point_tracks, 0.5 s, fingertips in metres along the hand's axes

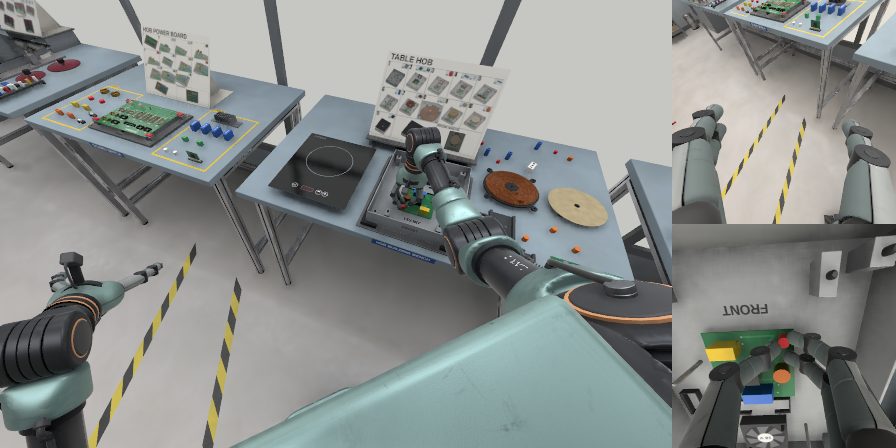R 225 -70 863, 0 61 79, -92 -31 24, 4, tips 0 -12 146, 12 12 148, -12 6 146. L -444 101 516, -42 -19 89, 91 -12 40, 126, tips 0 75 145, 12 -74 147, -12 -74 147. Base. Head -22 52. Camera 1537, 0 -61 -79
0: (411.4, 174.2, 0.769)
1: (406.6, 202.9, 0.860)
2: (399.5, 200.8, 0.866)
3 thumb: (0.000, -0.012, 0.146)
4 index: (0.012, 0.012, 0.148)
5 middle: (-0.012, 0.006, 0.146)
10: (84.1, 301.6, 0.409)
11: (154.3, 267.0, 0.545)
12: (61.3, 282.0, 0.487)
13 thumb: (0.000, 0.075, 0.145)
14 index: (0.012, -0.074, 0.147)
15 middle: (-0.012, -0.074, 0.147)
base: (0.000, 0.000, 0.000)
head: (-0.384, 0.908)

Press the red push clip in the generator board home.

0: (411.6, 173.6, 0.767)
1: (407.3, 202.6, 0.858)
2: (399.1, 200.1, 0.865)
3 thumb: (0.000, -0.015, 0.146)
4 index: (0.012, 0.014, 0.148)
5 middle: (-0.012, 0.009, 0.146)
10: (84.0, 301.6, 0.409)
11: (154.2, 267.0, 0.545)
12: (61.2, 282.1, 0.487)
